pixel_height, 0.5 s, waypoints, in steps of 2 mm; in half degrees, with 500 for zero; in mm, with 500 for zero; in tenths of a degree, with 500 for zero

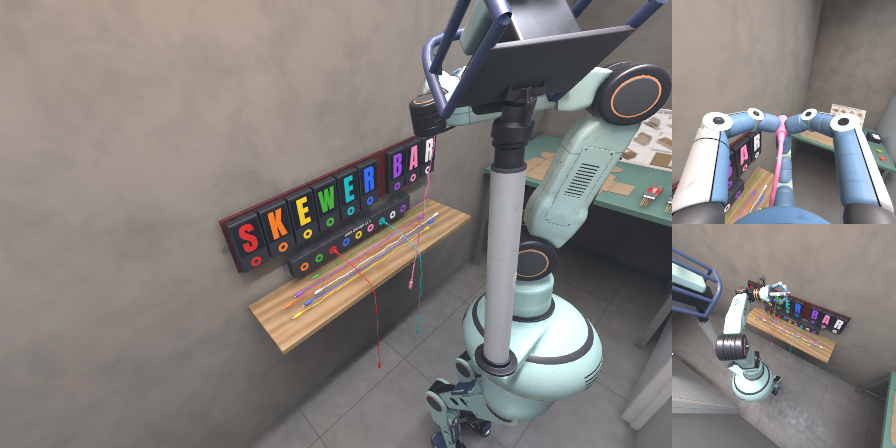R 292 186 933, 44 -11 89, 84 42 -36, 6, tips 0 -13 132, 8 5 132, -10 5 132. Base. Camera 1661, -6 56 83, 99 10 0

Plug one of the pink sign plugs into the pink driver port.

R433121677494508470508t500521483i475485472m526485472 B500500500
